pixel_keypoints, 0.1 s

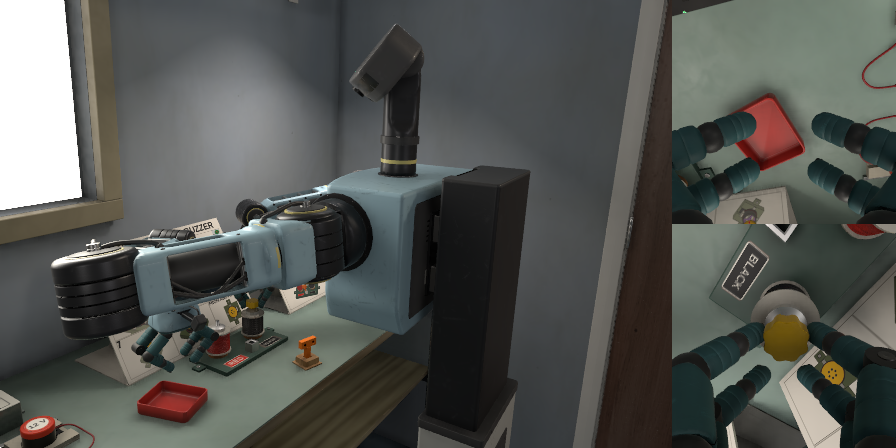R -208 190 1350, -2 97 24, -99 0 -10, 26, tips 19 -20 131, 19 23 132, -19 18 131, -19 -18 131. L -283 256 962, -3 97 24, -71 15 -69, 32, tips 19 24 109, 19 -24 109, -19 -24 110, -19 24 109. Base. Camera 622, 3 -97 -24

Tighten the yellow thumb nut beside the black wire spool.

R416543500423611501411612500t500504498i500486495m500492496r500509496 L339618500330718502354705498t500500500i500500500m500500500r500500500 B500500500
